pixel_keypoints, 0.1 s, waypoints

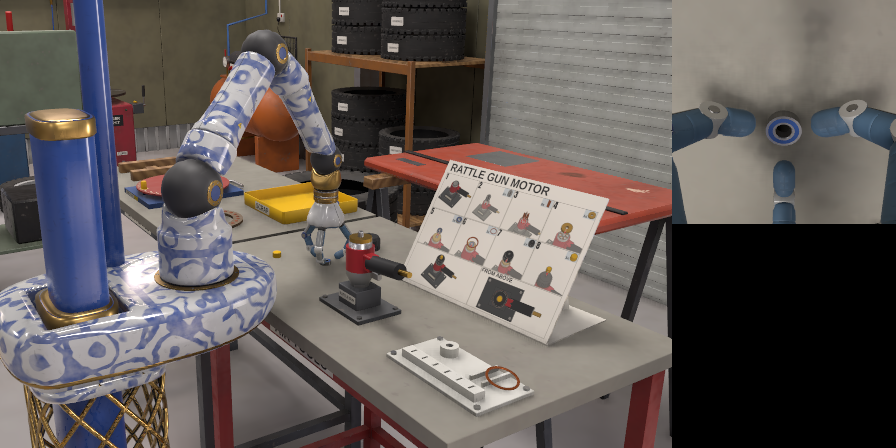R -26 87 1817, -1 96 29, 73 21 -65, 45, tips 0 -31 132, 26 15 132, -26 15 133. Base. Camera 637, 0 -95 -30

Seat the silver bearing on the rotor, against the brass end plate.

R489485501480551500497559502t500500500i498499500m503497500 B500500500
